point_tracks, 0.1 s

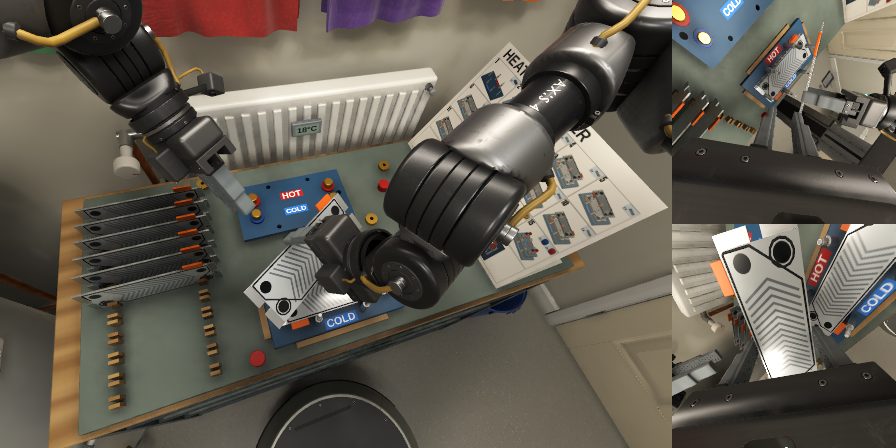R -39 53 478, -59 9 80, 57 76 33, 75. L -135 -29 442, 43 68 59, 71 15 -69, 22. Base. Camera 638, 12 -47 -87
0: (361.5, 258.3, 0.382)
1: (289.4, 235.0, 0.462)
2: (327.0, 280.6, 0.494)
10: (174.4, 128.5, 0.371)
11: (245.5, 203.8, 0.428)
12: (230.4, 200.6, 0.457)
base: (0.000, 0.000, 0.000)

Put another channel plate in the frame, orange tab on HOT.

0: (355.9, 256.1, 0.384)
1: (297.1, 238.2, 0.480)
2: (329.2, 282.7, 0.495)
10: (152.8, 145.8, 0.372)
11: (218.0, 222.1, 0.436)
12: (205.4, 213.2, 0.464)
